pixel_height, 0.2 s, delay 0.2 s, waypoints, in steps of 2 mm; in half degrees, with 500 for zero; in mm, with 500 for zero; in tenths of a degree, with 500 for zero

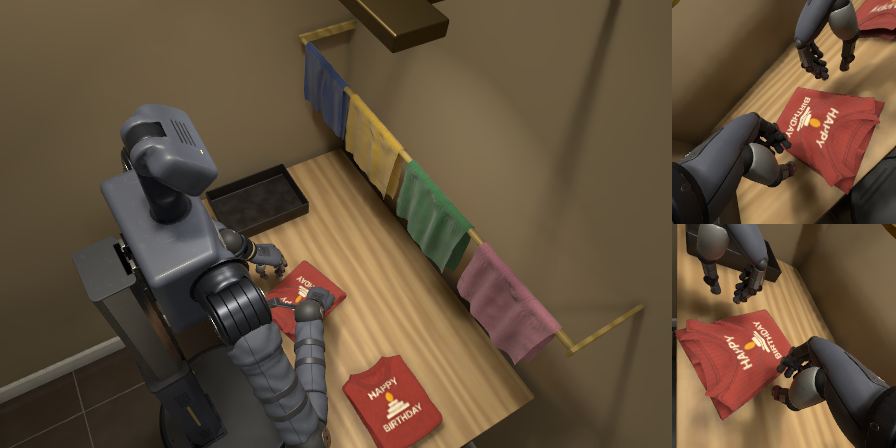R -9 1340 662, 0 100 0, 24 0 97, 20, tips 15 29 125, 21 64 125, 4 64 126, -13 65 122, -28 67 109. L -142 1339 781, 1 100 -1, -96 0 -27, 20, tips 15 -29 125, 21 -64 125, 4 -64 125, -13 -65 122, -28 -67 109. Base. Camera 2248, 3 81 59, 100 -4 0

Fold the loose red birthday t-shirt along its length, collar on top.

R308313450500499500505t500498500i500502500m500502500r500502500l500502500 L268279450502494496505t500502500i500498500m500497500r500497500l500498500 B500500500
